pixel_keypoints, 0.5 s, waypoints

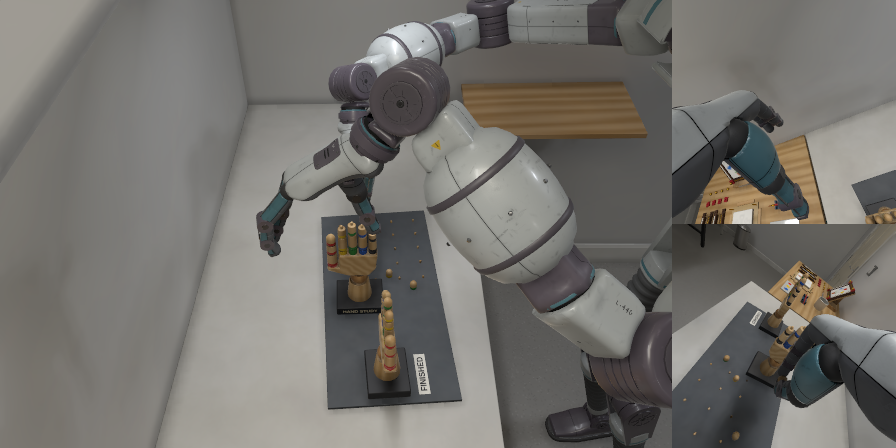R 64 -67 1474, 4 72 70, -3 70 -72, 0, tips 21 43 153, 25 71 155, 9 56 79. L -19 10 921, 5 72 69, 99 -13 6, 119, tips 22 14 152, 30 -130 154, 6 -130 154. Base. Camera 1215, -5 -72 -69

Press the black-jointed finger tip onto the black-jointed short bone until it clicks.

R534413423534476426534482428t503511497i501489496m500500500 L480411500 B500500500
